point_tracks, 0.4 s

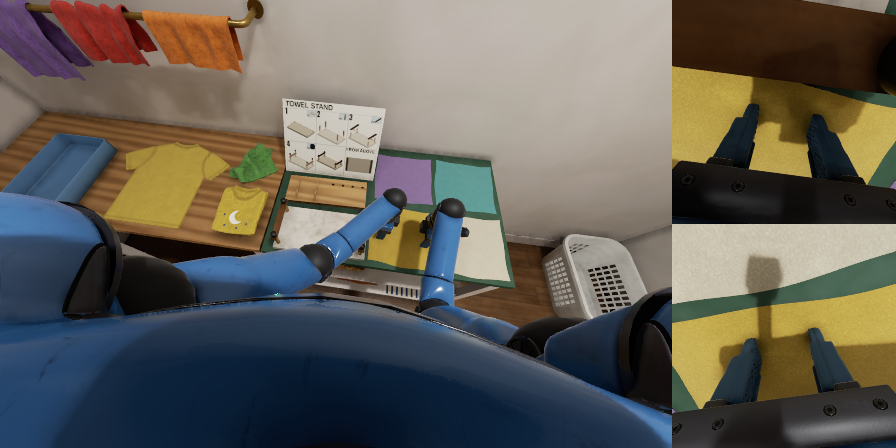R 346 56 875, 0 44 90, -20 88 -43, 49. L 179 24 890, 0 44 90, 20 -88 43, 50. Base. Head 8 64. Camera 824, 0 -44 -90
0: (435.9, 224.1, 0.767)
1: (423.8, 229.4, 0.890)
2: (423.3, 245.6, 0.860)
10: (386.3, 214.9, 0.782)
11: (381.0, 221.3, 0.905)
12: (379.0, 237.1, 0.875)
base: (0.000, 0.000, 0.000)
head: (0.139, 1.118)

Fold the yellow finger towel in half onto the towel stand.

0: (435.9, 224.5, 0.770)
1: (423.6, 230.2, 0.892)
2: (423.1, 245.4, 0.864)
10: (386.1, 215.2, 0.786)
11: (380.8, 222.4, 0.907)
12: (379.0, 237.0, 0.879)
